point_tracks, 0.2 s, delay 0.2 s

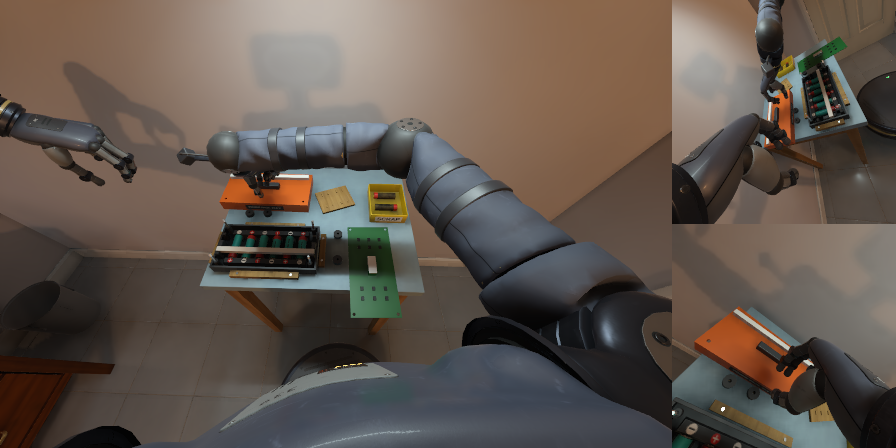R -207 -101 626, -1 58 81, 3 -81 58, 26, tips 15 26 125, 24 67 125, 6 67 125, -10 41 66, -21 39 59. L -475 -99 476, 0 57 82, -95 26 -18, 38, tips 15 -21 124, 23 -73 126, 6 -73 125, -10 -40 66, -21 -39 60. Base. Head -14 55. Camera 566, 0 -57 -82
0: (247.8, 150.6, 0.528)
1: (259.0, 193.0, 0.613)
2: (262.7, 181.1, 0.639)
3: (0.015, 0.026, 0.125)
4: (0.024, 0.067, 0.125)
5: (0.006, 0.067, 0.125)
6: (-0.010, 0.041, 0.066)
7: (-0.021, 0.039, 0.059)
10: (52.5, 123.8, 0.377)
11: (95.7, 179.6, 0.470)
12: (126.4, 173.5, 0.481)
13: (0.015, -0.021, 0.124)
14: (0.023, -0.073, 0.126)
15: (0.006, -0.073, 0.125)
16: (-0.010, -0.040, 0.066)
17: (-0.021, -0.039, 0.060)
base: (0.000, 0.000, 0.000)
head: (-0.243, 0.959)

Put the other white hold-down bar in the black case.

0: (252.6, 129.5, 0.595)
1: (262.5, 170.0, 0.680)
2: (265.4, 160.2, 0.706)
3: (0.015, 0.026, 0.124)
6: (-0.010, 0.040, 0.065)
10: (52.3, 124.0, 0.377)
11: (95.5, 179.8, 0.470)
12: (126.3, 173.7, 0.481)
13: (0.015, -0.020, 0.124)
14: (0.023, -0.073, 0.125)
17: (-0.021, -0.039, 0.059)
